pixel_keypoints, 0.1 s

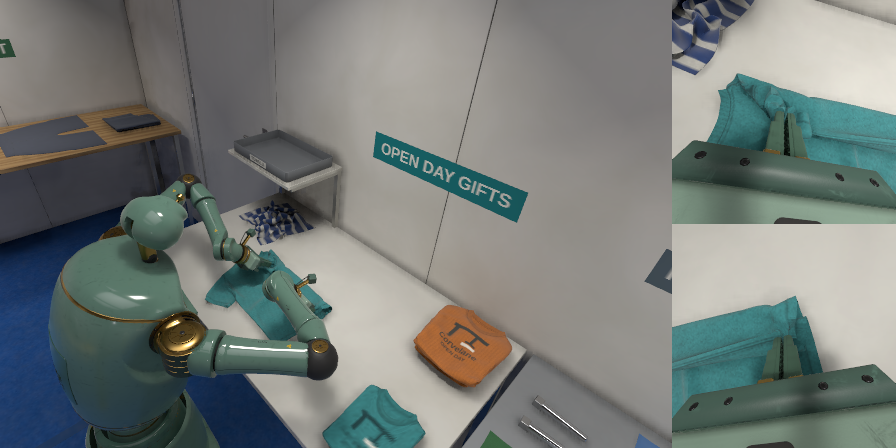R -86 284 1294, 40 49 78, 64 46 -62, 2. L -260 148 1458, 54 31 79, 65 45 -62, 3. Base. Camera 997, 5 -82 -56

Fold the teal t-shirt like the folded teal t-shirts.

R455608497471625495473628500 L408546500431558503430556498 B500500500
